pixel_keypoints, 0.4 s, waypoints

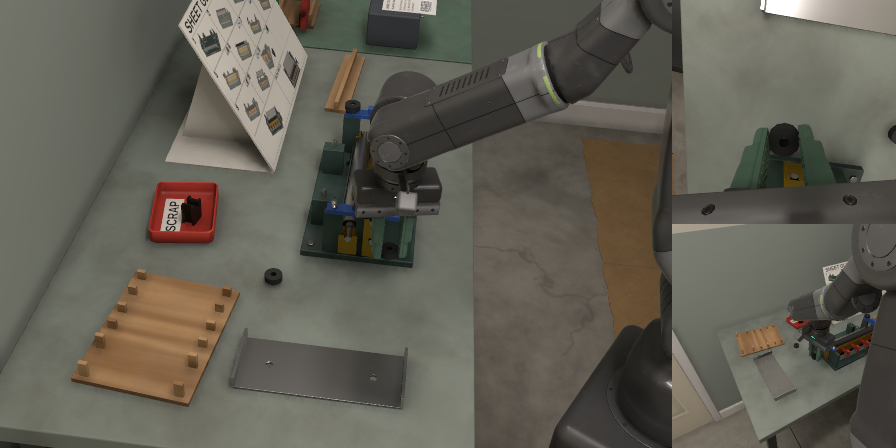R 74 33 1230, -6 78 63, -99 3 -13, 24. Base. Camera 901, 5 -78 -63

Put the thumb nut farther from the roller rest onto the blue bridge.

R566349539561451538552459534 B500500500
